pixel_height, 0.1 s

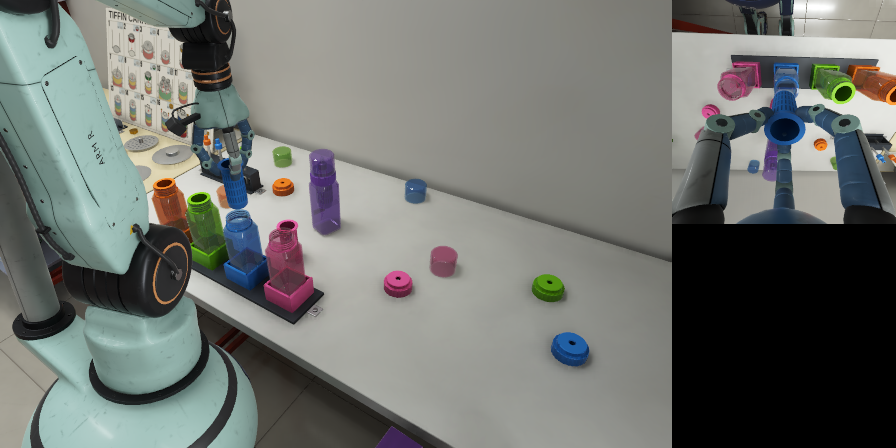R -203 408 738, 0 100 1, -43 0 90, 30, tips 0 -22 146, 20 11 146, -20 12 146. Base. Camera 671, -3 59 81, 100 5 0

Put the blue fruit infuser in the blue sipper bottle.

R227167262500500501485t500512495i484491492m516492493 B500500500
